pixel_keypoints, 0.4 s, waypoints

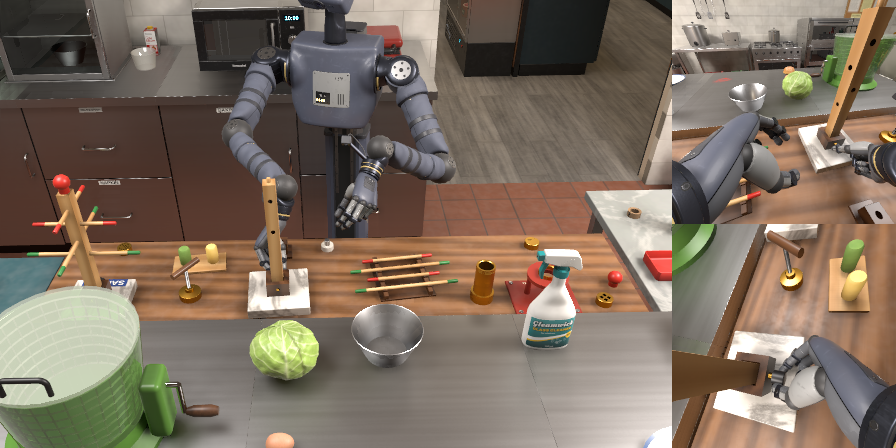R -157 122 1701, 40 90 -15, -86 43 28, 7, tips 16 31 124, 16 62 125, 7 45 63, -10 43 56, -22 42 50. L 12 -15 1681, -57 76 31, -15 -47 87, 47, tips 15 -16 124, 23 -77 125, 7 -78 126, -9 -41 66, -21 -39 59. Base. Camera 1127, -2 -82 -57

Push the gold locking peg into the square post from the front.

R424509496445566497438571495t502516495i502484495m500500500r500500500l500500500 L530438500502481502505500498t500501500i500500500m500500500r500500500l500500500
